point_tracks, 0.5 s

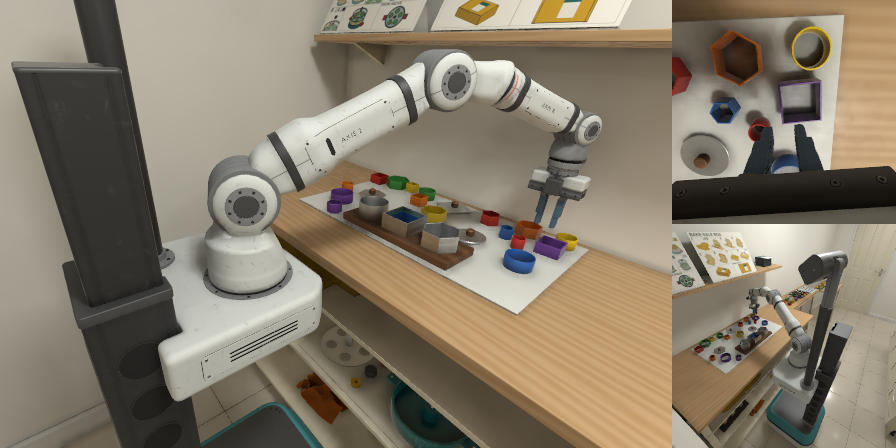R 515 -8 862, -5 90 42, 69 34 -64, 23. Base. Camera 433, 4 -90 -43
0: (560.5, 172.4, 0.811)
1: (535.5, 216.7, 0.876)
2: (554.2, 222.5, 0.848)
base: (0.000, 0.000, 0.000)

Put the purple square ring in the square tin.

0: (570.1, 187.0, 0.821)
1: (545.1, 229.8, 0.885)
2: (563.9, 235.9, 0.858)
